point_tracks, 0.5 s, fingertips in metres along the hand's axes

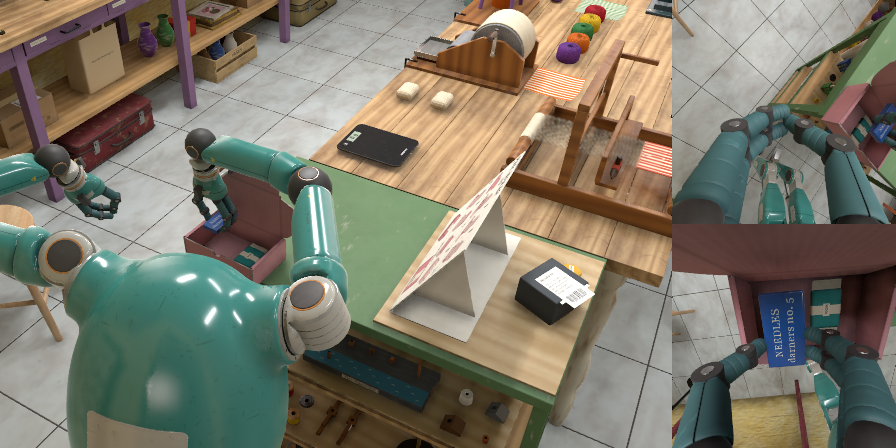R -298 -11 1727, 3 72 69, 84 36 -41, 40, tips 0 -27 145, 12 29 147, -12 31 146. L -550 -33 1689, 23 44 87, 94 -33 -9, 0, tips 0 7 145, 12 -2 146, -12 -2 146. Base. Camera 2057, 2 -77 -63
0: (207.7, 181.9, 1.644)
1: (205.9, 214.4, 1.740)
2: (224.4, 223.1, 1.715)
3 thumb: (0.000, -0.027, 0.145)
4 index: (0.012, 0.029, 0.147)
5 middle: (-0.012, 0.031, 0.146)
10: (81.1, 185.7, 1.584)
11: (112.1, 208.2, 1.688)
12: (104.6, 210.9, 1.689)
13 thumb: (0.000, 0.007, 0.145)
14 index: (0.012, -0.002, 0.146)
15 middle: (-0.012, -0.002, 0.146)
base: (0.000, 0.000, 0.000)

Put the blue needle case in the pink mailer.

0: (210.2, 210.4, 1.696)
1: (210.2, 241.7, 1.788)
2: (223.8, 248.3, 1.770)
3 thumb: (0.000, -0.015, 0.142)
4 index: (0.012, 0.014, 0.144)
5 middle: (-0.012, 0.025, 0.145)
10: (81.2, 185.7, 1.585)
11: (112.2, 208.2, 1.688)
12: (104.7, 210.9, 1.690)
13 thumb: (0.000, 0.006, 0.144)
14 index: (0.012, -0.001, 0.146)
